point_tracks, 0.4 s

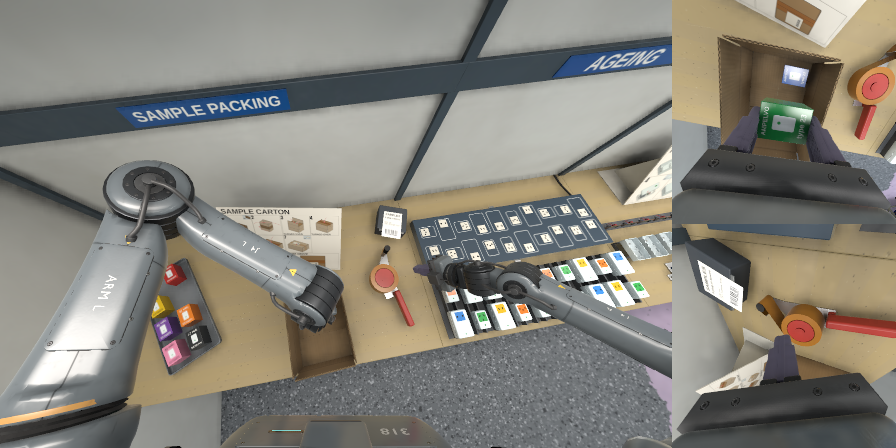R 277 150 748, -41 6 91, 34 93 9, 0. L -50 237 640, -1 33 94, 98 -19 8, 63. Base. Head 0 67. Camera 1731, 0 -39 -92
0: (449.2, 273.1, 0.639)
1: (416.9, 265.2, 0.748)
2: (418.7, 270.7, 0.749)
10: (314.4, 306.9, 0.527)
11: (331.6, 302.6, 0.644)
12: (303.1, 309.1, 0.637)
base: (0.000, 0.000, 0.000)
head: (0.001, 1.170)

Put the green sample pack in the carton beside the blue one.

0: (449.3, 273.2, 0.639)
1: (417.0, 265.3, 0.747)
2: (418.9, 270.8, 0.749)
10: (317.2, 310.1, 0.565)
11: (332.1, 304.1, 0.683)
12: (307.4, 309.7, 0.677)
